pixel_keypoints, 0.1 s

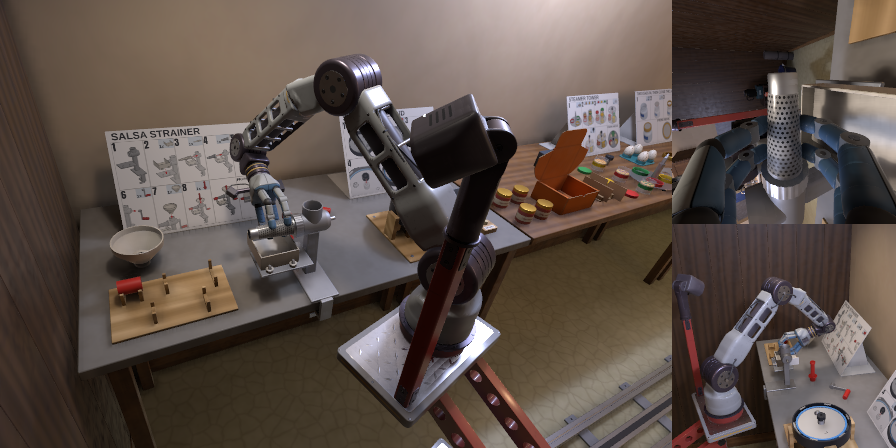R -140 9 953, 37 83 -41, -28 52 81, 28, tips 19 -22 146, 18 22 146, -18 25 146, -18 -25 146. Base. Camera 734, 10 -82 -57

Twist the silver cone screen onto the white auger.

R428444496443500506441510494t500525488i500464481m500463482r500537482
